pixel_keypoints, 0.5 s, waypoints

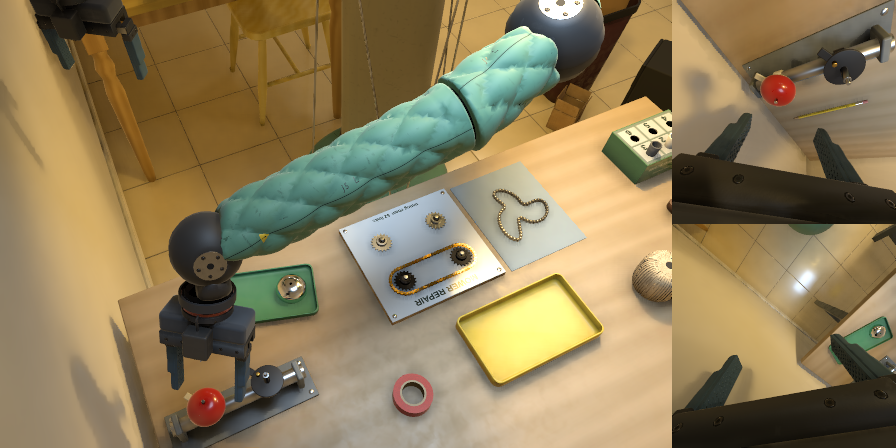R -354 -243 863, 0 57 82, 98 16 -12, 110. L -171 215 761, -9 89 44, 98 16 -12, 77. Camera 886, 0 -57 -82

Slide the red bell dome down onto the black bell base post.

R238156500229253500308269500 L359642519393759516329741516
